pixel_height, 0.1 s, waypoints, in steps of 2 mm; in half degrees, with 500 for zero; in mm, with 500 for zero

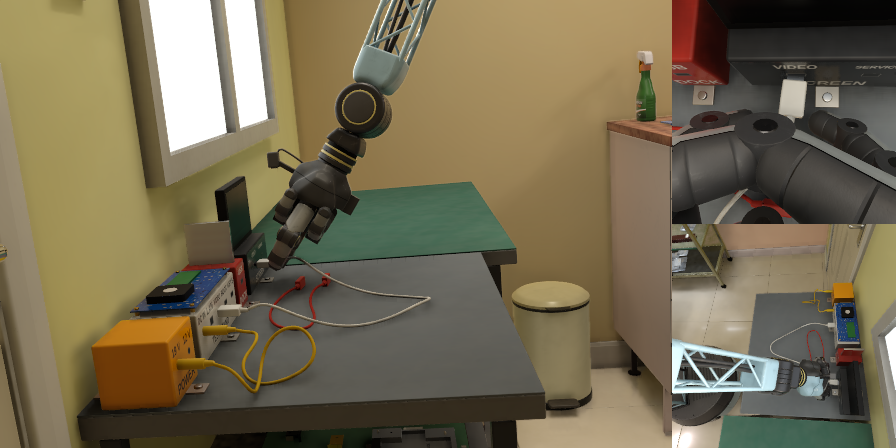R -119 279 1146, -58 82 -6, 9 13 99, 39, tips 0 -31 168, 30 -54 60, 0 31 178, -30 -55 59. Camera 1126, -2 20 98, 100 10 0

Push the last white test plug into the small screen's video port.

R282259423508505503499t500500500i500501500m500501499r500500499
